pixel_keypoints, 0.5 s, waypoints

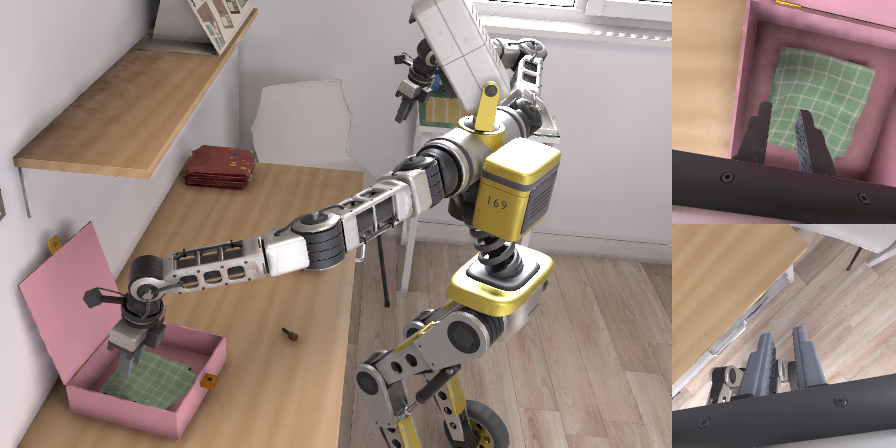R 184 -299 1934, -30 71 64, 58 -40 71, 18. L -372 252 1256, -30 78 55, 29 -47 83, 24. Base. Camera 1002, 6 -85 -53

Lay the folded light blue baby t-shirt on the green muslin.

L346566520345630518334652519 B500500500
